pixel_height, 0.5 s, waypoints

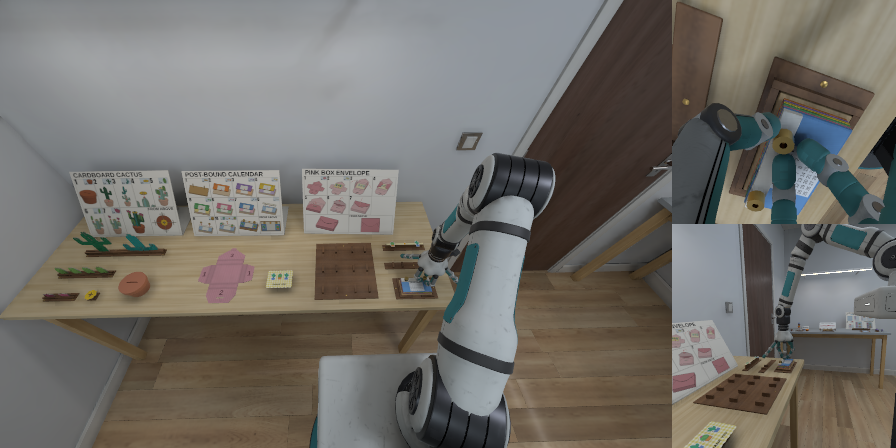R 350 889 499, 0 100 0, -54 0 -84, 20, tips 0 -18 147, 113 -37 129, 10 15 147, -11 15 147, -113 -37 129. Base. Camera 936, 0 75 66, 100 0 0

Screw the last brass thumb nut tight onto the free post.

R424276046500550500480t500507499i499501501m496495499r504494499l501501500 B500500500
